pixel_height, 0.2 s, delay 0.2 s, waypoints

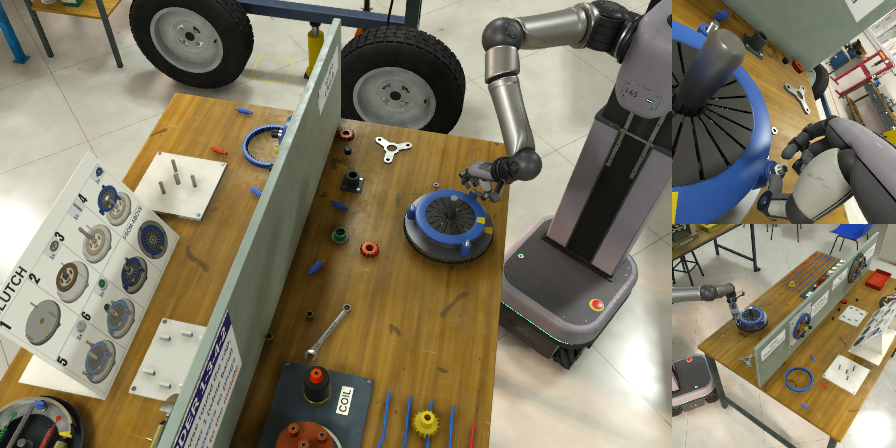R 337 1168 1047, -4 100 4, -64 -5 76, 12, tips 14 23 90, 14 56 91, 6 37 62, -8 34 56. Base. Camera 1244, 0 78 63, 100 0 0

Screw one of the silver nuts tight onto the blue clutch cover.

R471192076501378500501t500500500i500500500m500499499r500500500 B500500500
